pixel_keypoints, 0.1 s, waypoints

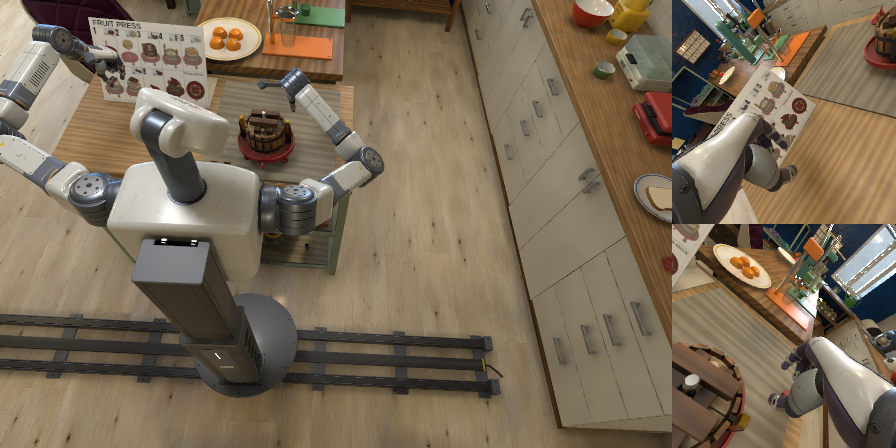R -150 -431 1368, -6 42 91, -2 -91 42, 26, tips 15 19 125, 15 75 126, 6 43 74, -10 40 66, -21 39 59. L -721 -474 1270, -8 51 86, -51 72 -47, 16, tips 15 -25 124, 15 -69 126, 6 -44 74, -10 -40 66, -21 -39 59. Base. Camera 2023, 8 -51 -86

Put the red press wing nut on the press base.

R482287558481329555481318552t500500500m500500500r500500499l500500500 L265235500278287502284280498t499501500i500500500m501501499r500499500l500500500 B500500500
